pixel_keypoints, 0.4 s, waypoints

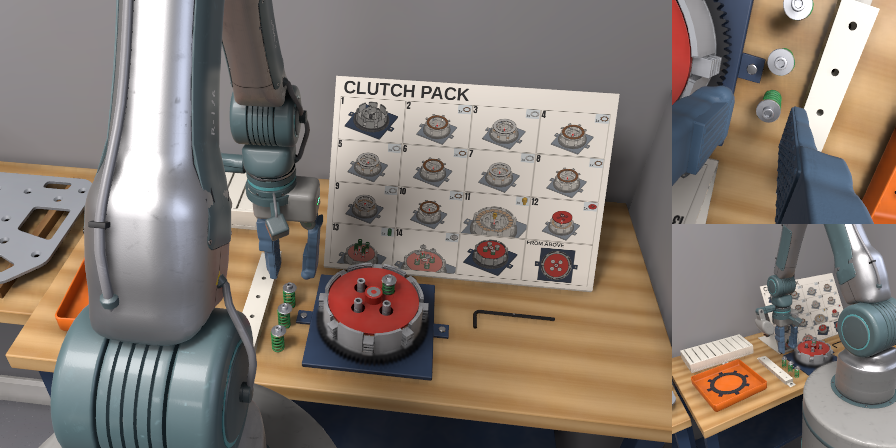R -82 60 968, 1 77 64, -99 -9 11, 34. Camera 754, 0 -77 -64

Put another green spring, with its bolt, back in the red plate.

R441510541463605538427599537
